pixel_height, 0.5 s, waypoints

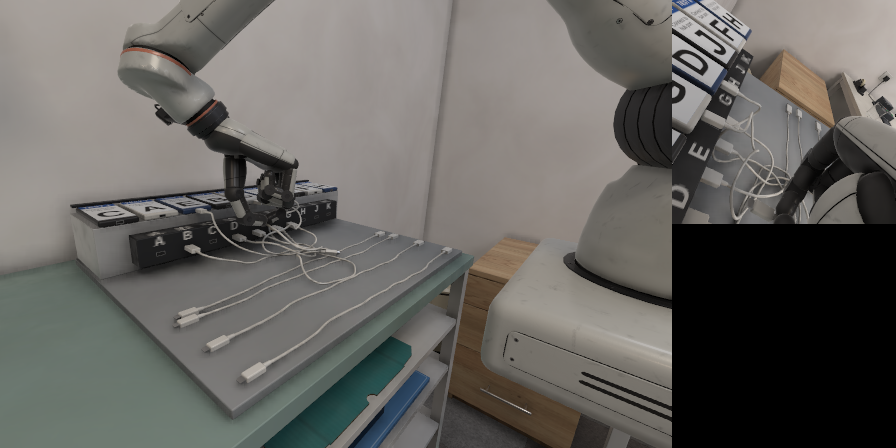R -119 169 571, 11 99 -1, 80 -9 60, 0, tips 23 58 156, 26 74 158, 9 64 89, -15 61 79, -32 60 72. Base. Camera 254, 1 27 96, 100 -5 0

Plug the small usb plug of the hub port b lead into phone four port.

R243212098500497501501t504521488i504481488m500500499r500500499l501500500 B500500500
